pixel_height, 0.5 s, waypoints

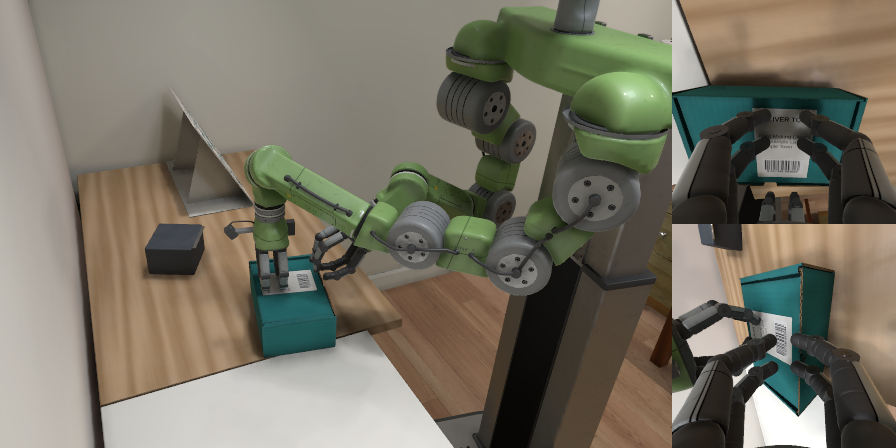R -15 663 968, -70 69 -17, 68 72 16, 14, tips 18 -15 147, 18 15 147, -18 15 147, -18 -15 147. L -119 678 941, -1 100 0, -24 0 97, 31, tips 18 24 147, 18 -22 146, -18 -24 147, -18 24 147. Base. Camera 773, 1 50 87, 100 -2 0

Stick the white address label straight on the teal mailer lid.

R320266109500500500499t500501500i500500500m500500500r500501500 L271280088501500498506t500500500i500493502m500499500r500500500 B500500500
